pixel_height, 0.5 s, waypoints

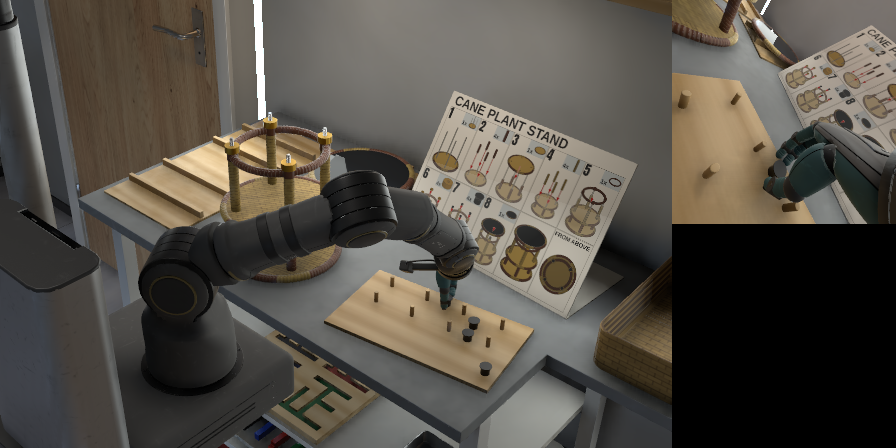R 207 980 1303, 0 100 0, 22 0 98, 27, tips 13 20 104, 18 60 105, 3 60 106. Base. Camera 1005, 0 53 84, 100 -1 0

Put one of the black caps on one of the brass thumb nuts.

R444297022500500500493t500503500i500496500m500495500 B500500500
